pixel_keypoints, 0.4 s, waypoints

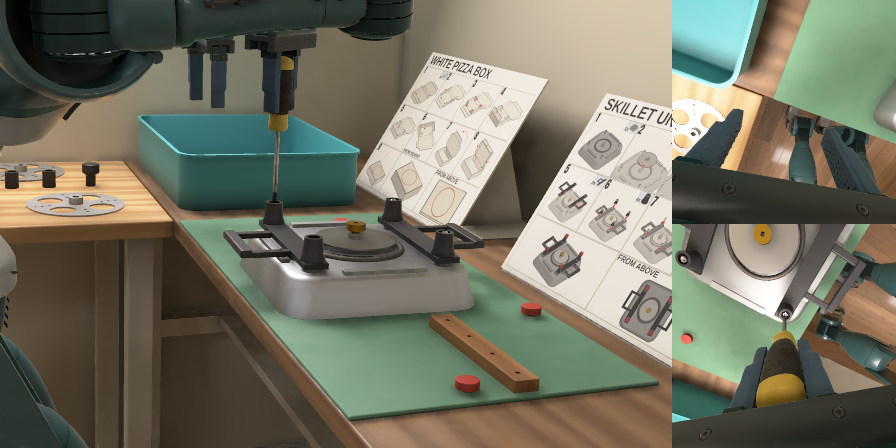R -78 -167 1410, -5 96 26, -48 20 -85, 29. L -206 -203 1639, -4 97 25, 49 24 -84, 80. Base. Camera 1241, 6 -97 -25

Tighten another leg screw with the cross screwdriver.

R446186500440317492445320509 B500500500
